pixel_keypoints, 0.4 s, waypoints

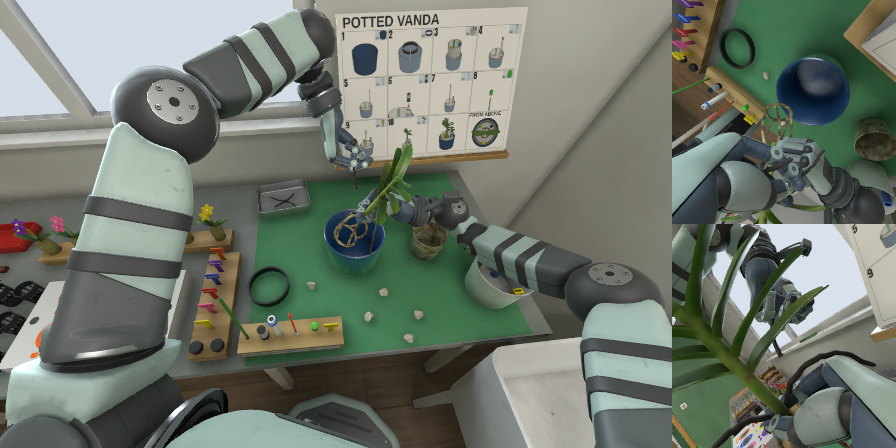R 46 -15 523, -78 46 -41, -61 -68 41, 0, tips 10 33 104, 15 38 104, 5 38 53, -9 37 47. L 61 -124 519, 90 37 23, 43 -86 -28, 0, tips 12 -46 102, 21 -39 101, 3 -38 101, -8 -35 50. Base. Head 15 51. Camera 1445, 0 -62 -78

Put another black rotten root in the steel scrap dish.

R564449499t509515495i502488494m500500500r500500500 L464354501523389501519403502t497507502i502501500m499497501r500500501 B499500500
